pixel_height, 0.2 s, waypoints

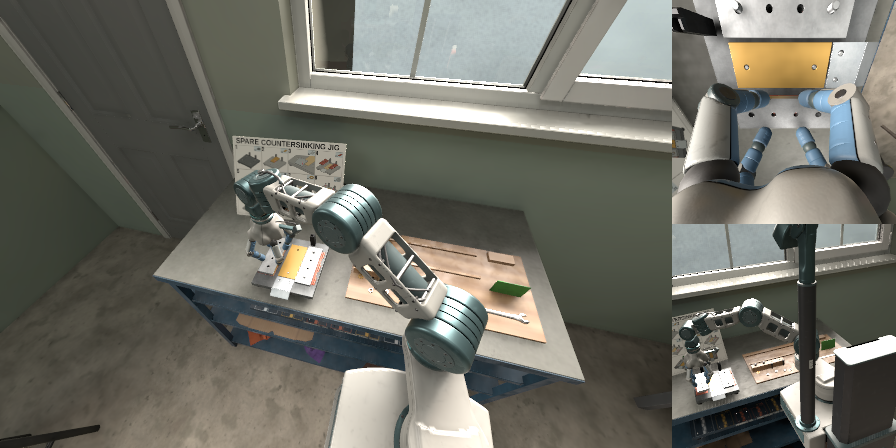R -201 656 473, 0 100 0, -86 0 -51, 59, tips 0 -39 157, 39 0 157, 0 39 157, -39 0 157. Base. Camera 728, 0 74 67, 100 0 0

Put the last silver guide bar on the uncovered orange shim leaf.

R273252061500500500485t500526489i462500481m500462481r539500481 B500500500
